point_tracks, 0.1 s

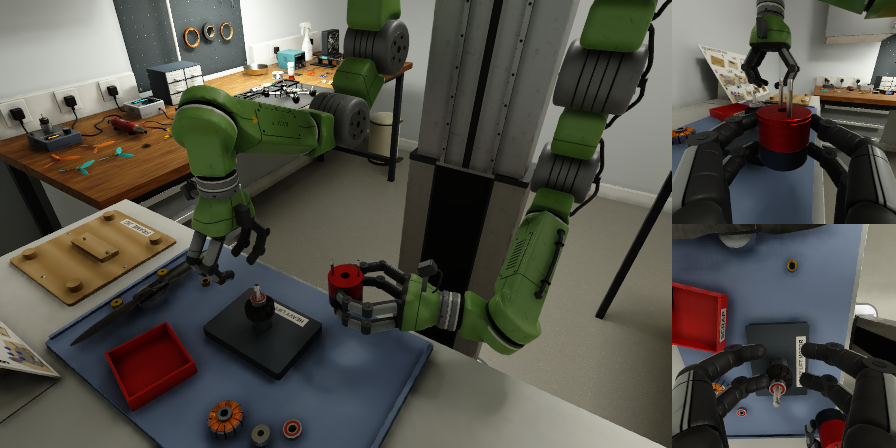R -173 74 663, -1 83 55, 56 -46 69, 33, tips 18 -24 130, 18 25 130, -18 24 131, -18 -24 131. L 20 110 660, -96 -16 24, 29 -53 79, 50, tips 19 32 146, 18 -33 146, -18 -33 146, -18 33 145. Base. Camera 549, 0 -83 -56
0: (221.5, 205.8, 0.597)
1: (220.5, 275.4, 0.645)
2: (243.8, 258.6, 0.681)
3: (0.018, -0.024, 0.130)
4: (0.018, 0.025, 0.130)
5: (-0.018, 0.024, 0.131)
6: (-0.018, -0.024, 0.131)
10: (419.1, 303.6, 0.631)
11: (352.3, 275.3, 0.688)
12: (341.2, 303.1, 0.633)
13: (0.019, 0.032, 0.146)
14: (0.018, -0.033, 0.146)
15: (-0.018, -0.033, 0.146)
16: (-0.018, 0.033, 0.145)
base: (0.000, 0.000, 0.000)

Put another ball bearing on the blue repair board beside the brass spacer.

0: (241.6, 213.8, 0.562)
1: (239.6, 286.9, 0.610)
2: (262.8, 268.3, 0.647)
4: (0.018, 0.024, 0.130)
6: (-0.018, -0.024, 0.130)
10: (419.0, 303.4, 0.631)
11: (351.2, 277.8, 0.682)
12: (342.4, 299.8, 0.638)
13: (0.019, -0.008, 0.129)
14: (0.017, 0.022, 0.112)
15: (-0.019, 0.022, 0.113)
16: (-0.019, -0.021, 0.118)
